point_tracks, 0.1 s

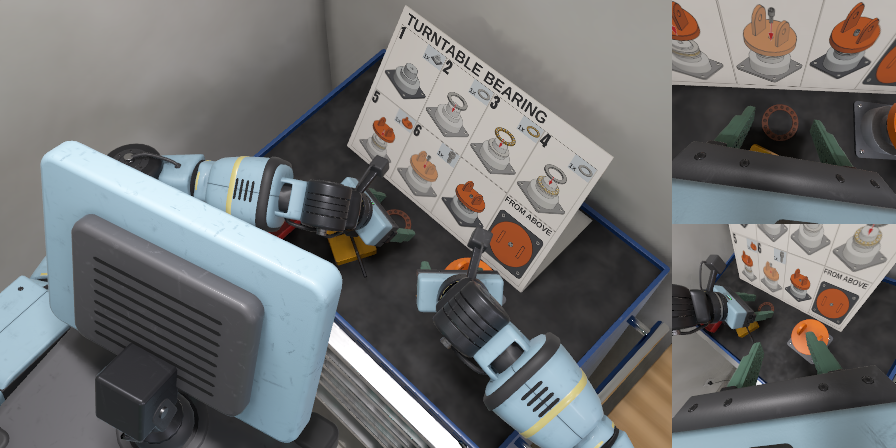R 166 68 1222, 0 -23 97, 100 2 0, 60. L 98 -13 1445, 54 7 84, 54 73 -41, 78. Base. Camera 1332, -6 -45 -89
0: (460.1, 295.4, 1.105)
1: (421.3, 269.1, 1.222)
2: (475.7, 270.0, 1.222)
10: (355.5, 209.4, 1.345)
11: (407.8, 236.3, 1.425)
12: (375.6, 194.9, 1.465)
base: (0.000, 0.000, 0.000)

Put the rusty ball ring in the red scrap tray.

0: (460.4, 295.3, 1.105)
1: (421.6, 269.1, 1.222)
2: (476.0, 269.9, 1.222)
10: (358.8, 212.9, 1.365)
11: (410.1, 239.2, 1.446)
12: (378.3, 198.3, 1.486)
